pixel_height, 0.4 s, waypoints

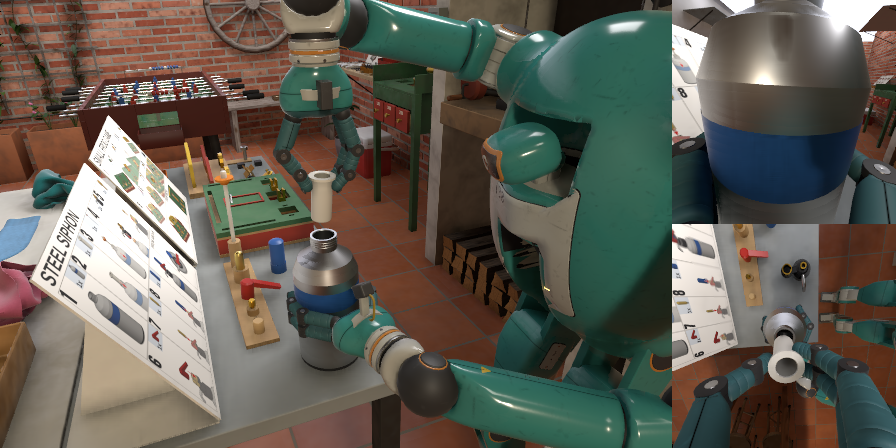R -30 209 578, -1 100 1, 95 1 31, 20, tips 0 -19 145, 12 17 146, -12 19 146. L -41 405 600, -56 0 83, 83 0 56, 73, tips 0 45 145, 12 -45 146, -12 -45 146. Base. Camera 501, -2 43 90, 100 4 0

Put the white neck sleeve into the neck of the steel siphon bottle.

R320184284500500500485t500507497i500494498m500494498 L319293095500500499485t500474496i500525497m500525497
